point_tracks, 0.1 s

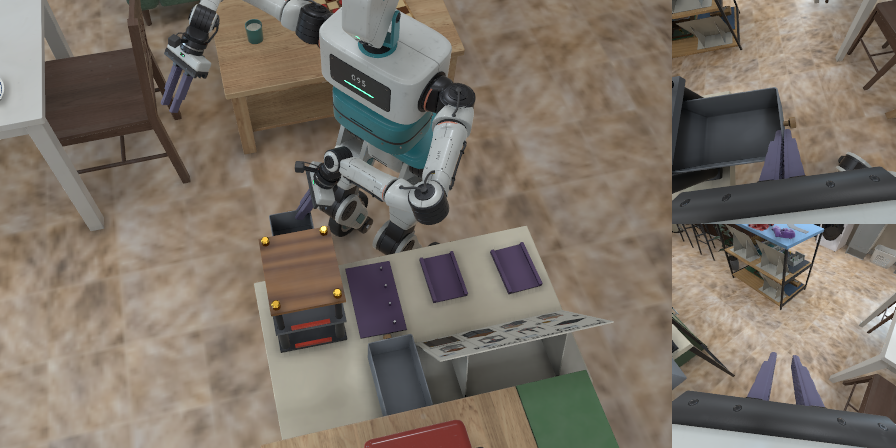R -457 -330 1966, -43 79 43, -71 -59 38, 28. L -103 -29 2048, -43 54 73, -19 -84 51, 3. Base. Camera 1819, -3 -52 -85
0: (184.2, 64.8, 1.915)
1: (174.8, 108.0, 1.957)
2: (164.1, 98.9, 1.975)
10: (316.1, 189.0, 1.961)
11: (298.5, 209.7, 2.053)
12: (299.8, 216.3, 2.042)
base: (0.000, 0.000, 0.000)

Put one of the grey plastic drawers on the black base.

0: (184.2, 64.8, 1.914)
1: (174.8, 108.0, 1.957)
2: (164.1, 98.9, 1.975)
10: (318.0, 197.8, 1.945)
11: (300.3, 218.9, 2.037)
12: (301.4, 224.8, 2.027)
